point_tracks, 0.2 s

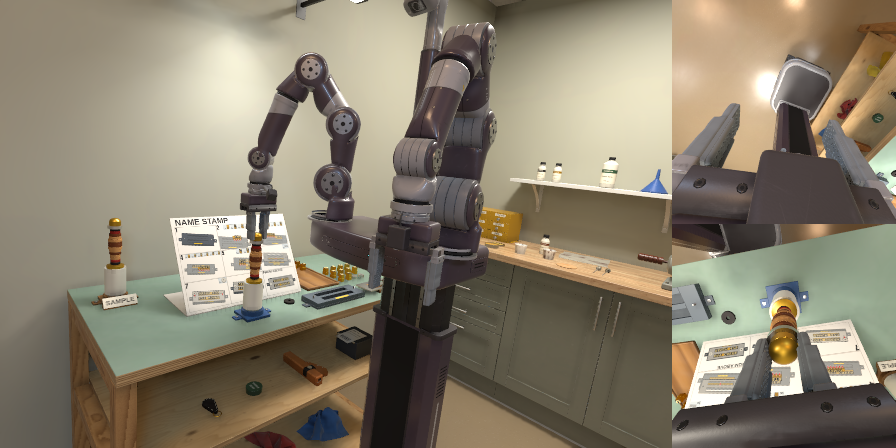R -233 32 1118, -9 98 18, -71 6 -70, 30. L 113 112 660, -9 98 18, -81 -18 55, 94. Base. Camera 1363, 10 -98 -18
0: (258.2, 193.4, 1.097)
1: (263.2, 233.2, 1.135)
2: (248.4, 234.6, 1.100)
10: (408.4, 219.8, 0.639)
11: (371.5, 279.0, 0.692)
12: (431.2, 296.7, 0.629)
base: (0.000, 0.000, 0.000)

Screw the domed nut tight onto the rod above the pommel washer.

0: (258.2, 193.6, 1.097)
1: (259.3, 234.2, 1.121)
2: (252.5, 234.0, 1.115)
